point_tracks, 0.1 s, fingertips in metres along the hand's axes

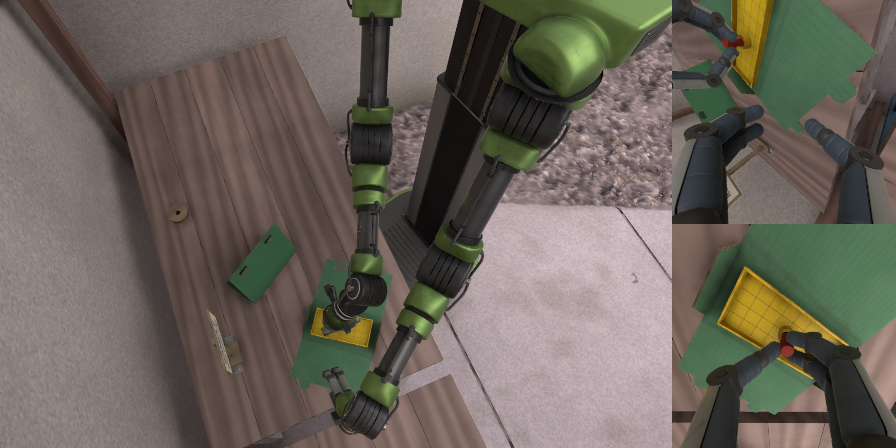R 14 273 1298, 4 41 91, 88 -44 16, 4, tips 0 -11 144, 12 11 146, -12 9 146. L -9 405 1214, -36 -23 91, 13 95 29, 45, tips 0 32 145, 12 -30 147, -12 -30 146. Base. Camera 2194, -3 -41 -91
0: (338.8, 314.4, 1.189)
1: (336.2, 327.1, 1.296)
2: (343.9, 322.9, 1.300)
3 thumb: (0.000, -0.011, 0.144)
4 index: (0.012, 0.011, 0.146)
5 middle: (-0.012, 0.009, 0.146)
10: (349.6, 412.7, 1.105)
11: (333.0, 395.5, 1.223)
12: (329.5, 373.5, 1.204)
13 thumb: (0.000, 0.032, 0.145)
14 index: (0.012, -0.030, 0.147)
15 middle: (-0.012, -0.030, 0.146)
base: (0.000, 0.000, 0.000)

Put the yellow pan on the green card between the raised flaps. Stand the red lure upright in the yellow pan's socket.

0: (338.7, 315.1, 1.198)
1: (336.7, 327.3, 1.306)
2: (343.3, 323.8, 1.309)
3 thumb: (0.000, 0.002, 0.139)
4 index: (0.012, -0.001, 0.141)
5 middle: (-0.012, -0.003, 0.141)
10: (349.6, 412.9, 1.105)
11: (333.0, 395.6, 1.223)
12: (329.5, 373.7, 1.204)
14 index: (0.012, -0.031, 0.147)
